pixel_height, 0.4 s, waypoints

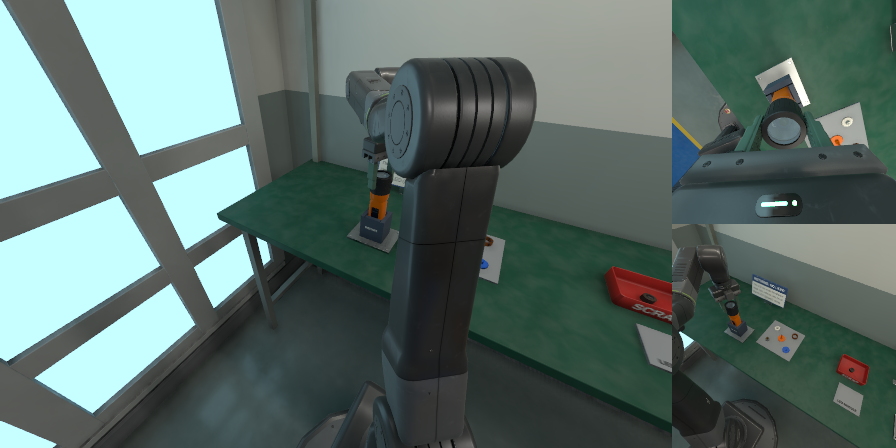R 121 319 615, 0 100 0, 79 0 61, 56. Base. Camera 512, 0 60 80, 100 0 0

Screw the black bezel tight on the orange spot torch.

R380180193500501500520 B500500500
